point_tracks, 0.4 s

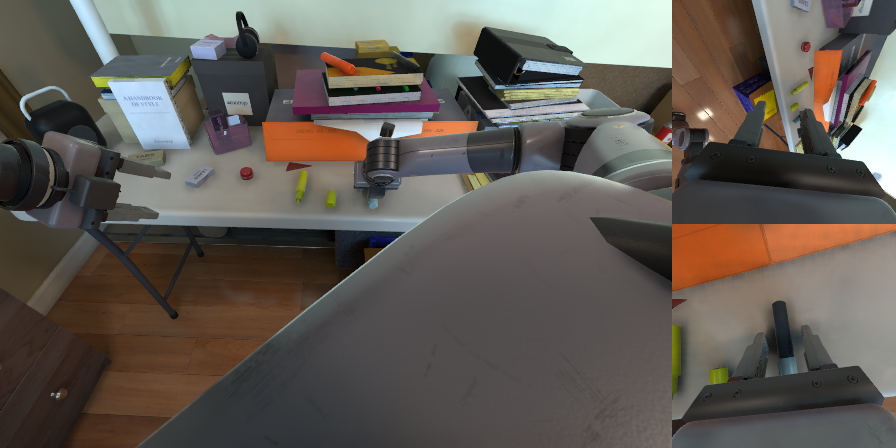R 88 -93 723, 2 9 100, 100 3 -3, 48. L -266 -45 427, 29 2 96, 35 -93 -9, 50. Camera 489, 0 -68 -73
0: (377.1, 171.9, 0.603)
1: (357.3, 184.4, 0.723)
2: (385.4, 185.2, 0.722)
10: (48.4, 178.2, 0.313)
11: (157.0, 168.3, 0.424)
12: (142.8, 214.4, 0.430)

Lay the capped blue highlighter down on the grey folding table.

0: (380.3, 157.5, 0.559)
1: (358.6, 173.4, 0.679)
2: (388.7, 174.1, 0.678)
10: (48.5, 178.3, 0.313)
11: (157.1, 168.3, 0.424)
12: (142.9, 214.5, 0.430)
